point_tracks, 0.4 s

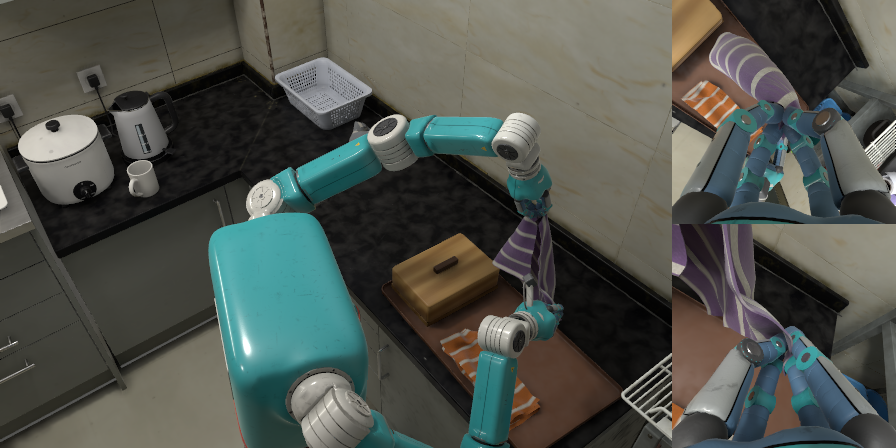R 461 185 1286, 71 -12 69, 53 74 -42, 0, tips 0 -2 123, 8 0 128, 0 6 128, -7 0 128. L 413 -30 1256, 41 59 70, 71 -68 16, 1, tips 0 7 123, 9 0 124, 0 -8 124, -7 0 124. Base. Camera 1259, -7 -72 -69
0: (525.7, 323.9, 1.203)
1: (550.5, 307.0, 1.290)
2: (557.0, 314.6, 1.282)
3: (0.000, -0.002, 0.123)
4: (0.008, 0.000, 0.128)
5: (0.000, 0.006, 0.128)
6: (-0.007, 0.000, 0.128)
10: (524.8, 170.5, 1.172)
11: (539.1, 204.9, 1.258)
12: (532.4, 211.8, 1.254)
13: (0.000, 0.007, 0.123)
14: (0.009, 0.000, 0.124)
15: (0.000, -0.008, 0.124)
16: (-0.007, 0.000, 0.124)
base: (0.000, 0.000, 0.000)

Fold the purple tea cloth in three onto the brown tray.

0: (549.5, 316.8, 1.166)
1: (570.2, 306.9, 1.260)
2: (578.2, 313.3, 1.249)
3: (0.000, 0.032, 0.090)
4: (-0.047, 0.000, 0.066)
5: (0.000, -0.049, 0.064)
6: (0.048, 0.000, 0.064)
10: (527.1, 171.5, 1.184)
11: (542.2, 205.6, 1.269)
12: (534.4, 211.3, 1.268)
13: (0.000, -0.027, 0.092)
14: (-0.035, 0.000, 0.073)
15: (0.000, 0.036, 0.072)
16: (0.034, 0.000, 0.074)
